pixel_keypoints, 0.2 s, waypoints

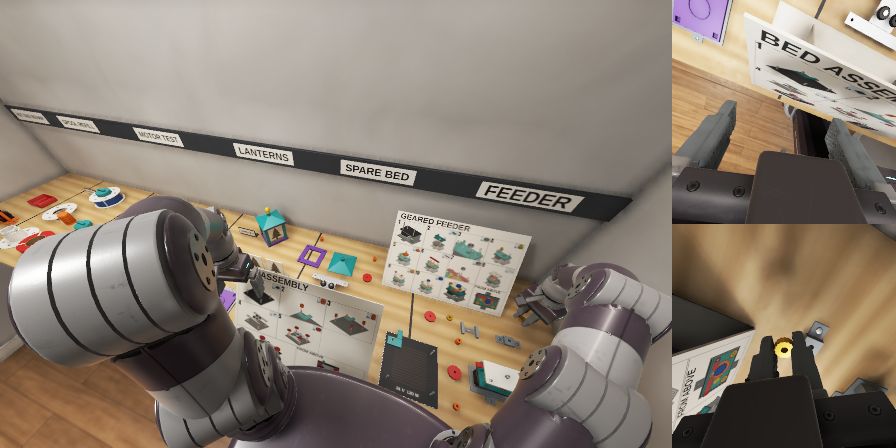R 595 300 712, 1 73 69, 31 65 -69, 18. L -245 166 573, -1 72 69, 100 6 -6, 94. Base. Camera 1586, 0 -73 -69

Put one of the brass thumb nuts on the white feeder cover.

R711614470682640462690647484 L388553500426598500383592500 B500500500
